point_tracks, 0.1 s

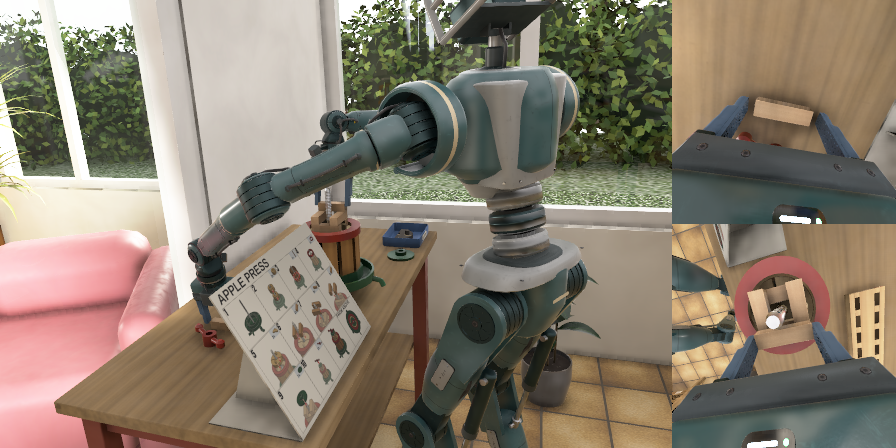R -9 -61 1469, -2 99 10, -94 -5 35, 75. L -278 240 1370, 14 87 47, 94 4 -34, 94. Base. Camera 648, -6 -95 -30
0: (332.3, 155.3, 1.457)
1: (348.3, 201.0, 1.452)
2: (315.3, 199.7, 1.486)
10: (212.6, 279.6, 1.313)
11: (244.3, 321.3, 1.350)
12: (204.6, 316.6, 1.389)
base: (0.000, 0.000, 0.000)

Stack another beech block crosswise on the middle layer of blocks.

0: (332.4, 156.4, 1.457)
1: (351.0, 202.2, 1.451)
2: (312.9, 200.6, 1.489)
10: (212.4, 279.5, 1.313)
11: (237.0, 320.4, 1.358)
12: (211.2, 317.3, 1.383)
